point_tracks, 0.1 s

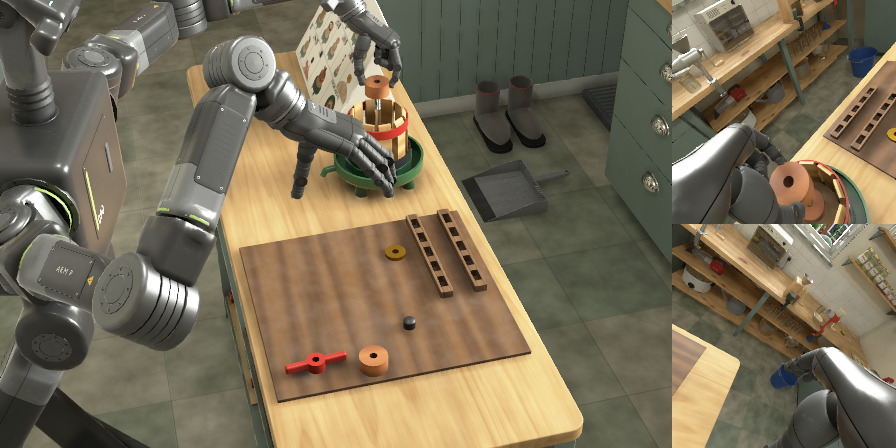R 7 -51 1432, 11 82 57, 99 -12 -2, 96, tips 15 -12 123, 21 106 124, 4 106 125, -13 107 122, -28 104 102. L 84 -289 2183, -2 91 40, -98 -10 17, 28, tips 15 -17 124, 15 -75 125, 6 -45 63, -10 -43 56, -22 -41 51. Base. Camera 1357, -4 -79 -62
0: (330.3, 104.3, 1.364)
1: (296.8, 189.5, 1.433)
2: (384.2, 179.0, 1.431)
3: (0.015, -0.012, 0.123)
4: (0.021, 0.106, 0.124)
5: (0.004, 0.106, 0.125)
6: (-0.013, 0.107, 0.122)
7: (-0.028, 0.104, 0.102)
10: (379.1, 20.4, 2.135)
11: (364.9, 78.5, 2.188)
12: (388.5, 80.4, 2.179)
13: (0.015, -0.017, 0.124)
14: (0.015, -0.075, 0.125)
15: (0.006, -0.045, 0.063)
16: (-0.010, -0.043, 0.056)
17: (-0.022, -0.041, 0.051)
base: (0.000, 0.000, 0.000)

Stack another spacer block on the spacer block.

0: (330.4, 104.5, 1.364)
1: (296.9, 189.6, 1.433)
2: (384.3, 179.1, 1.431)
10: (379.4, 22.9, 2.139)
11: (369.0, 81.2, 2.190)
12: (385.1, 82.5, 2.184)
13: (0.016, -0.032, 0.121)
14: (0.017, -0.060, 0.122)
15: (0.006, -0.045, 0.062)
16: (-0.011, -0.042, 0.056)
17: (-0.021, -0.041, 0.052)
